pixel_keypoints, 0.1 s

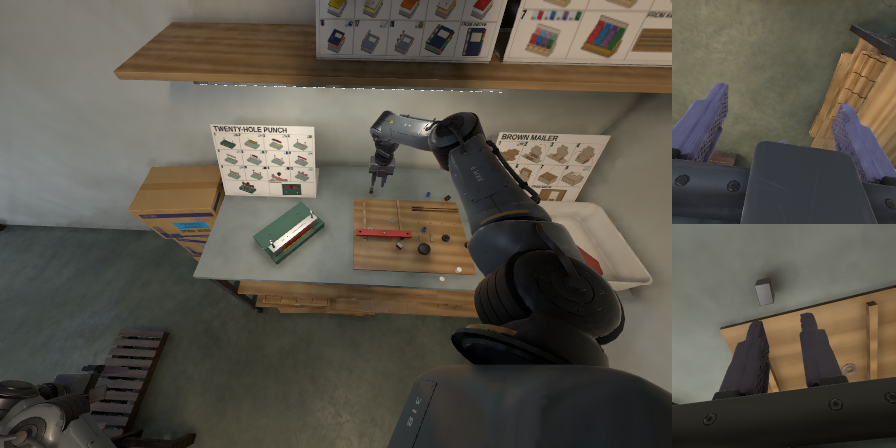R 179 -177 958, -1 53 85, 99 11 -6, 30. L -537 406 527, 0 53 85, 0 -85 53, 94. Base. Camera 813, 0 -53 -85

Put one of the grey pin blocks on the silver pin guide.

R545405500535436500546438500 L218767500 B502499500
